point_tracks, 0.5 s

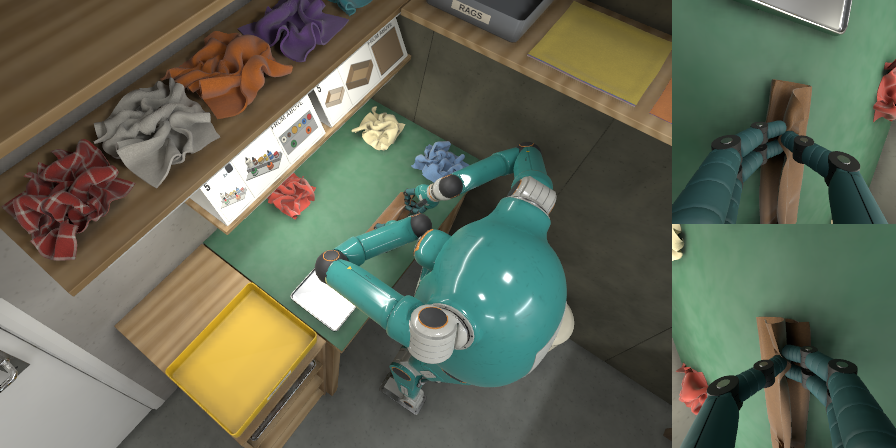R 255 -71 1653, -41 19 89, 68 72 16, 0, tips 0 -6 143, 12 6 144, -12 7 145. L 148 46 1581, -40 17 90, -67 -72 -16, 0, tips 0 6 143, 12 -6 145, -12 -7 145. Base. Camera 1422, 1 -51 -86
0: (427.9, 194.4, 1.546)
1: (406.0, 200.5, 1.652)
2: (409.7, 204.7, 1.655)
3: (0.000, -0.006, 0.143)
4: (0.012, 0.006, 0.144)
5: (-0.012, 0.007, 0.145)
10: (398.0, 231.1, 1.474)
11: (377.2, 234.6, 1.580)
12: (381.2, 238.9, 1.583)
13: (0.000, 0.006, 0.143)
14: (0.012, -0.006, 0.145)
15: (-0.012, -0.007, 0.145)
base: (0.000, 0.000, 0.000)

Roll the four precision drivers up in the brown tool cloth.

0: (428.3, 194.1, 1.548)
1: (406.5, 200.0, 1.654)
2: (410.2, 204.2, 1.657)
3: (0.000, 0.006, 0.136)
4: (0.012, -0.004, 0.140)
5: (-0.012, -0.003, 0.140)
10: (398.1, 231.6, 1.473)
11: (377.4, 234.9, 1.579)
12: (381.3, 239.1, 1.583)
13: (0.000, -0.007, 0.137)
14: (0.012, 0.005, 0.140)
15: (-0.012, 0.005, 0.140)
